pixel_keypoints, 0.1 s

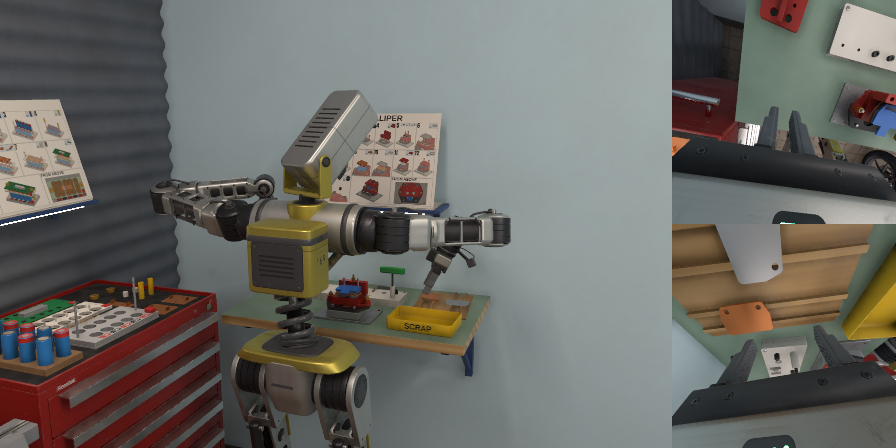R 284 193 1999, -42 87 25, -17 19 -97, 80. L -200 83 1985, 6 94 32, 93 6 -37, 17. Base. Camera 651, -1 -98 -20

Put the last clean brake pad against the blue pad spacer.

R610542516596584517592598519 L431484500 B500500500
